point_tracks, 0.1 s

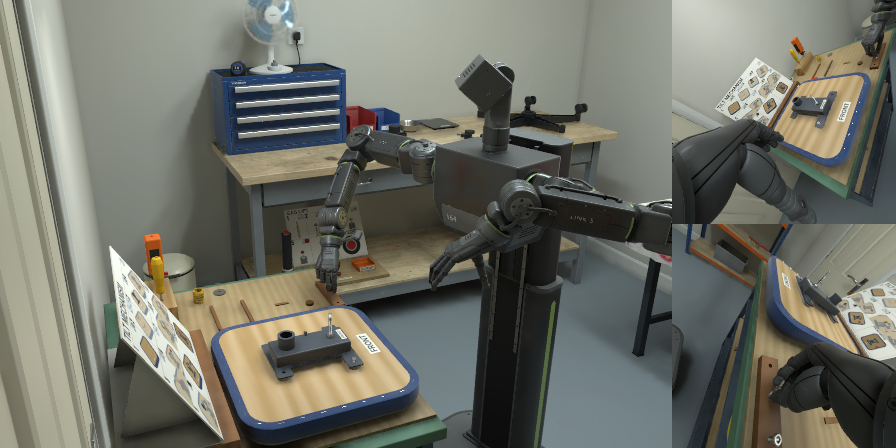R -9 184 1830, 1 93 37, -15 36 -92, 3, tips 13 33 105, 20 50 106, 5 47 105, -8 35 51, -18 34 46. L 243 115 1232, 2 93 36, 99 4 -14, 81, tips 13 10 103, 18 -89 104, 3 -90 105, -11 -90 102, -24 -88 86. Base. Camera 890, -1 -93 -36
0: (331.2, 248.5, 1.786)
1: (332.4, 284.4, 1.841)
2: (331.1, 288.0, 1.819)
3: (0.013, 0.033, 0.105)
4: (0.020, 0.050, 0.106)
5: (0.005, 0.047, 0.105)
6: (-0.008, 0.035, 0.051)
7: (-0.018, 0.034, 0.046)
10: (462.4, 224.9, 1.188)
11: (485.2, 283.1, 1.225)
12: (433.0, 280.6, 1.239)
13: (0.013, 0.010, 0.103)
14: (0.018, -0.089, 0.104)
15: (0.003, -0.090, 0.105)
16: (-0.011, -0.090, 0.102)
17: (-0.024, -0.088, 0.086)
base: (0.000, 0.000, 0.000)

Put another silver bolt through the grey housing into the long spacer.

0: (331.0, 246.8, 1.783)
1: (332.1, 283.0, 1.837)
2: (331.1, 286.2, 1.818)
3: (0.013, 0.038, 0.103)
4: (0.019, 0.047, 0.105)
5: (0.005, 0.046, 0.105)
10: (462.4, 224.9, 1.188)
11: (485.2, 283.1, 1.225)
12: (433.0, 280.5, 1.239)
